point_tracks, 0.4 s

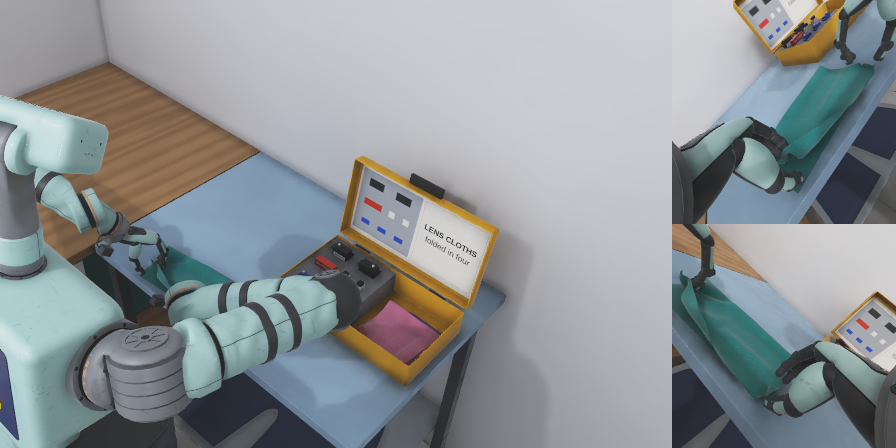R -237 183 1425, -11 61 78, 51 -64 57, 27, tips 13 20 105, 18 59 106, 3 59 105. L -398 93 1514, 2 83 56, -83 33 -46, 26, tips 13 -20 105, 18 -59 105, 4 -59 105. Base. Camera 1910, 6 -76 -65
0: (216.6, 280.7, 1.331)
1: (211.1, 321.5, 1.411)
2: (225.0, 304.9, 1.438)
3: (0.013, 0.020, 0.105)
4: (0.018, 0.059, 0.106)
5: (0.003, 0.059, 0.105)
10: (140.1, 220.0, 1.446)
11: (139.7, 270.1, 1.503)
12: (160.1, 262.3, 1.524)
13: (0.013, -0.020, 0.105)
14: (0.018, -0.059, 0.105)
15: (0.004, -0.059, 0.105)
base: (0.000, 0.000, 0.000)

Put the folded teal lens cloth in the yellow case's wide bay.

0: (216.6, 280.8, 1.328)
1: (211.1, 321.7, 1.408)
2: (225.0, 305.1, 1.435)
3: (0.013, 0.019, 0.105)
4: (0.017, 0.060, 0.106)
10: (139.2, 219.4, 1.445)
11: (138.9, 269.6, 1.502)
12: (159.3, 261.8, 1.523)
13: (0.013, -0.020, 0.104)
